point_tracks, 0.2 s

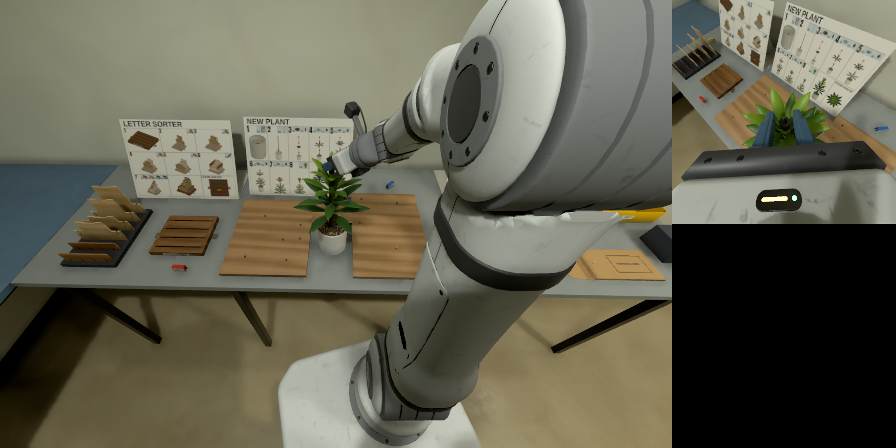R -11 -153 673, -53 0 85, 72 -53 45, 25. Base. Camera 739, 0 -66 -75
0: (359.2, 152.3, 0.572)
1: (324.0, 166.7, 0.663)
2: (336.9, 159.2, 0.684)
base: (0.000, 0.000, 0.000)

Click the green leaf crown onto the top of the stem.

0: (361.3, 151.4, 0.566)
1: (325.5, 166.1, 0.657)
2: (338.4, 158.5, 0.677)
